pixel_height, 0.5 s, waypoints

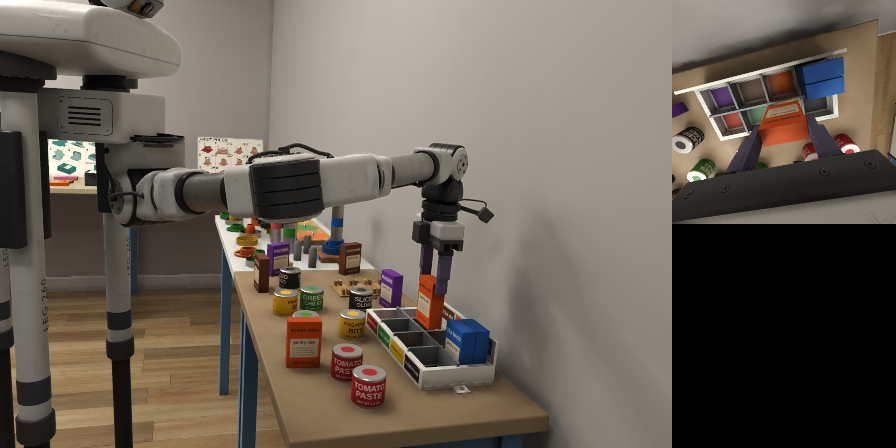R 200 298 996, -1 100 0, 27 0 -96, 59. Base. Camera 452, 1 20 98, 100 -6 0

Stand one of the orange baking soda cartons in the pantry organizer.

R455284146494500498499 B500500500
